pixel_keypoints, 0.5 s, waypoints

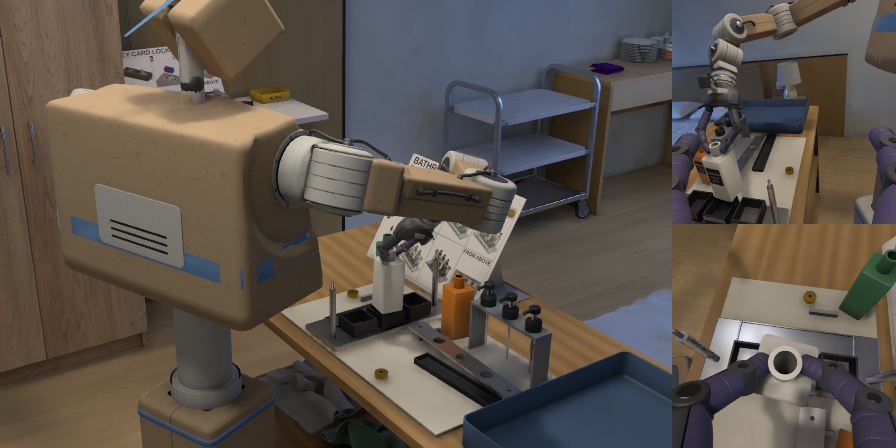R 117 62 1875, -42 51 75, 78 -23 59, 17, tips 0 -17 145, 0 17 146. L -149 -72 1847, 73 32 -61, -69 33 -65, 126, tips 0 75 146, 0 -74 147. Base. Camera 1784, 0 -93 -37

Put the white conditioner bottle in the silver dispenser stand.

R581494523548541521554536517t500517492i500474488 L392423500403464500454432500
